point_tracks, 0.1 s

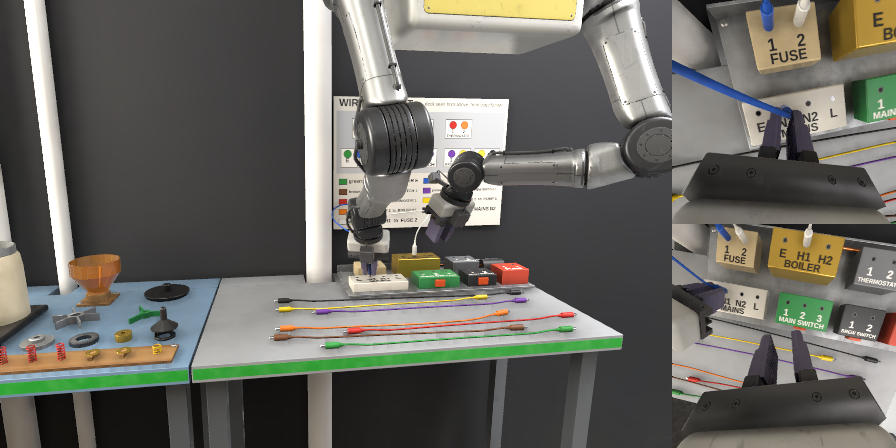R 243 23 1021, -23 79 57, 88 -9 47, 21. L 85 106 1062, 9 78 62, 98 4 -19, 11. Base. Camera 368, 0 -98 -19
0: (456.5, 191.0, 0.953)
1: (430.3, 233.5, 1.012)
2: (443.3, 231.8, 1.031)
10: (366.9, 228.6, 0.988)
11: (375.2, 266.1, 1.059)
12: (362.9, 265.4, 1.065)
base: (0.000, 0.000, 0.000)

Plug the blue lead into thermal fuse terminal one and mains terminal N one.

0: (456.6, 191.0, 0.952)
1: (430.3, 233.6, 1.012)
2: (443.4, 231.9, 1.031)
10: (367.1, 232.3, 0.986)
11: (373.2, 269.7, 1.059)
12: (365.1, 269.2, 1.062)
